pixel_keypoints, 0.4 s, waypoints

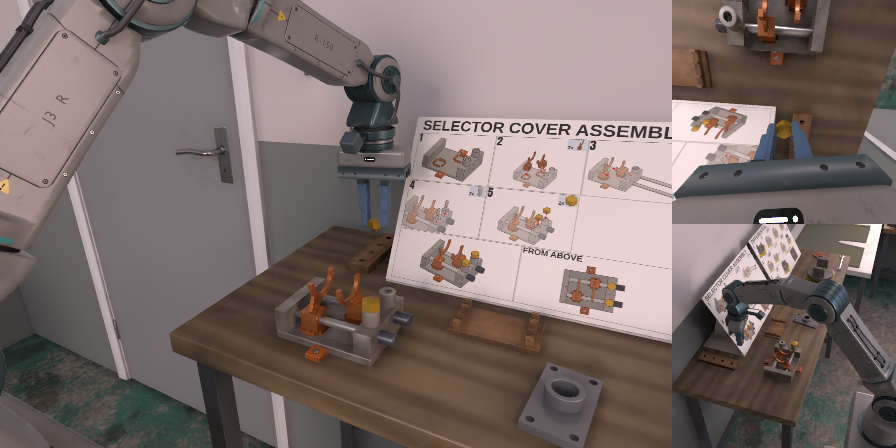R 67 -10 747, 5 93 35, -93 -8 35, 21. Base. Camera 373, -5 -93 -35

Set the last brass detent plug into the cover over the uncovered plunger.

R539390431547500450536504422 B500500500
